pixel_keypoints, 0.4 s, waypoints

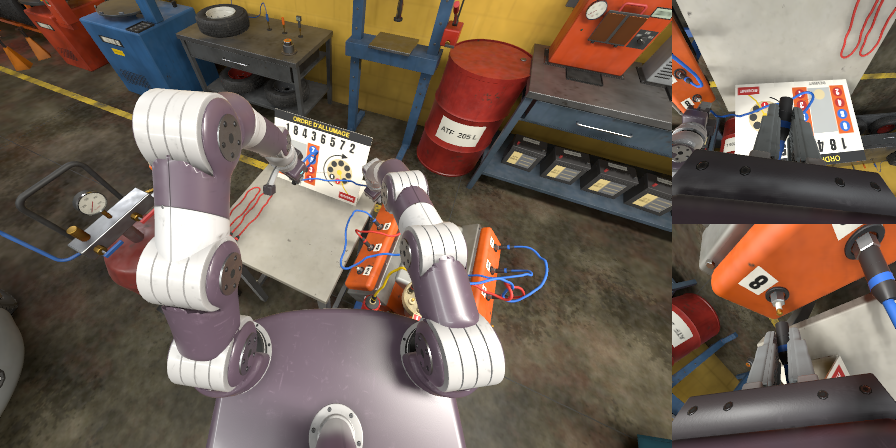R 177 -107 1018, 24 29 93, -69 72 -4, 15. L -123 -143 770, 6 16 99, -82 -56 14, 15. Base. Head 0 57. Camera 1748, 0 -54 -84

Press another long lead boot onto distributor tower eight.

R540441504545457503542463504 L449405501457426500462431502 B500500500
